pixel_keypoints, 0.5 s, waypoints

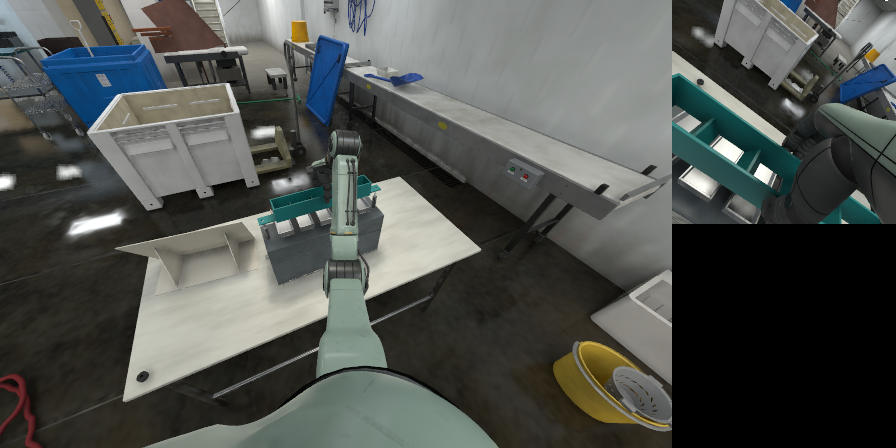R -48 -112 823, 0 71 70, -42 -64 65, 54, tips 19 18 149, 27 91 150, 5 91 150, -16 91 145. Base. Head 21 45. Camera 881, 0 -71 -71

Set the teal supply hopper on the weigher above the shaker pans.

R485410506489461511483447500t502529494i500485497m500491498r500497500 B500500500 E500500
